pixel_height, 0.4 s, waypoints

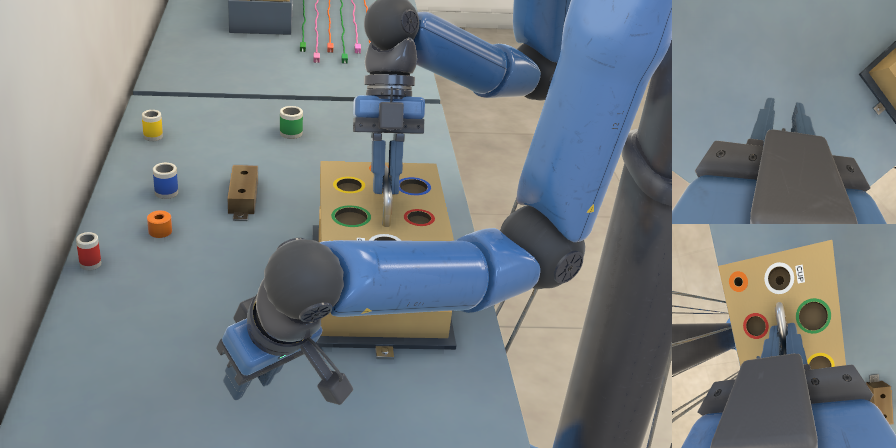R 96 649 1069, 1 88 -47, -100 0 -2, 12. L -71 713 744, -27 90 34, 79 0 62, 28. Base. Camera 827, 2 56 83, 100 -4 0

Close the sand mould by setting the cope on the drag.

R386185176500500500489 L249377114 B500500500
